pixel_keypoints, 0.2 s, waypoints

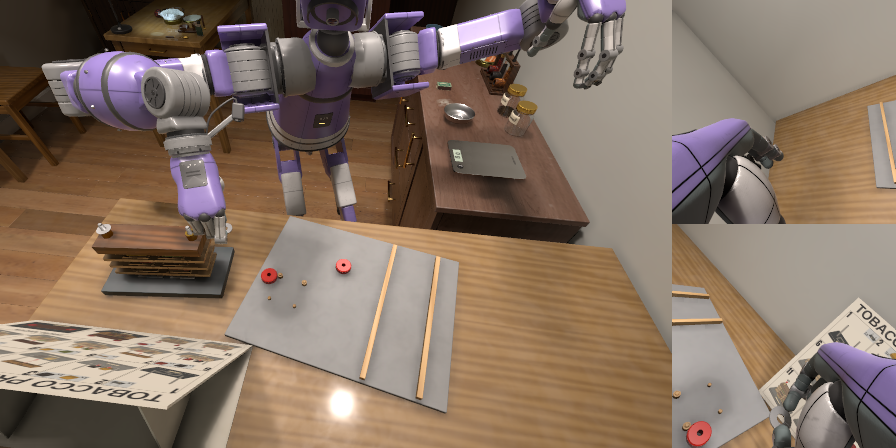R -196 13 553, -4 65 76, 27 74 -62, 8, tips 17 30 107, 18 62 108, 7 44 65, -10 43 57. L 372 -269 540, -4 64 76, -29 -74 61, 96, tips 15 12 123, 21 -106 124, 4 -106 125, -13 -107 122. Base. Camera 1438, 4 -64 -76

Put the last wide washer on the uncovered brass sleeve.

R321419530347491520348504531t500502498i501495498m500500501r500500500 L767136499 B501500500
